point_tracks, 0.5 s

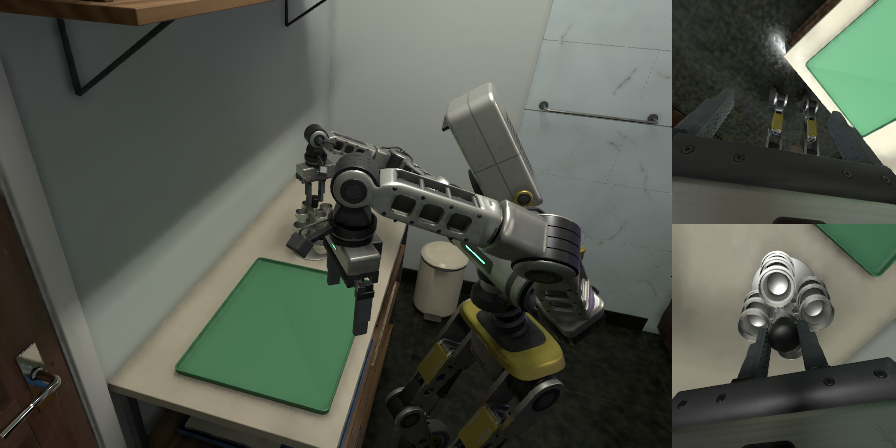R -68 -81 1437, -4 85 52, -87 23 -45, 32. L 16 120 704, -5 85 52, -33 -50 80, 110. Base. Camera 869, 5 -85 -52
0: (314.6, 163.0, 1.375)
1: (320.9, 196.0, 1.449)
2: (306.6, 199.3, 1.426)
10: (350.0, 235.3, 0.642)
11: (331.8, 274.9, 0.756)
12: (360.4, 328.3, 0.652)
base: (0.000, 0.000, 0.000)

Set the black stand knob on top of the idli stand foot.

0: (314.6, 164.8, 1.379)
1: (319.6, 197.9, 1.450)
2: (307.8, 200.6, 1.431)
10: (350.0, 235.4, 0.642)
11: (331.8, 274.9, 0.756)
12: (360.4, 328.3, 0.652)
